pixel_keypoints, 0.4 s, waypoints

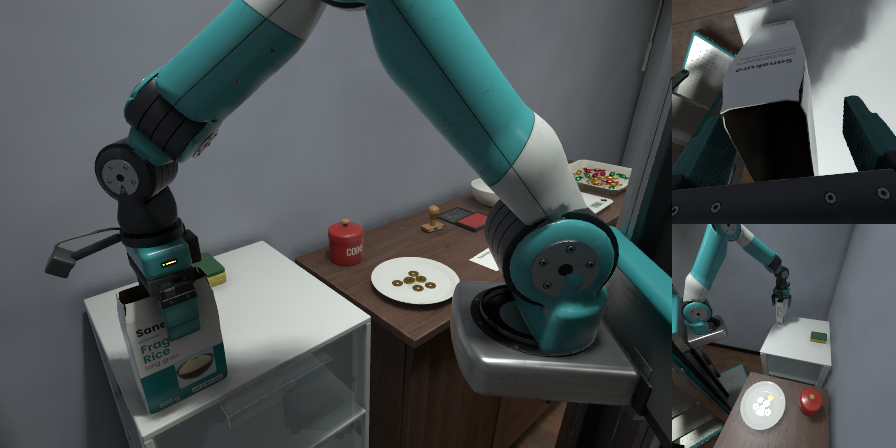R -217 108 558, 2 91 42, -61 -32 72, 94. Camera 1343, -2 -91 -42

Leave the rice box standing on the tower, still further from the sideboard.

R311473483346632483317575486
